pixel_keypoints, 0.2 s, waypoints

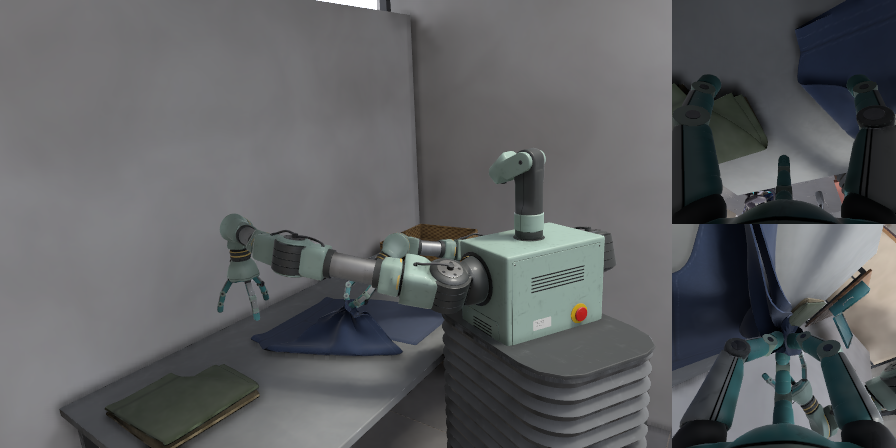R 47 239 1447, -61 72 -32, -36 -62 -70, 1, tips 0 -8 146, 5 6 145, -9 4 145. L -261 244 1439, 9 97 24, 53 -25 81, 142, tips 0 82 147, 71 -41 147, -71 -41 147. Base. Camera 1492, -8 -97 -24

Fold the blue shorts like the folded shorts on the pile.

R535575492515629500509613479t500531476i466477463m536481465 L406564500 B501500487
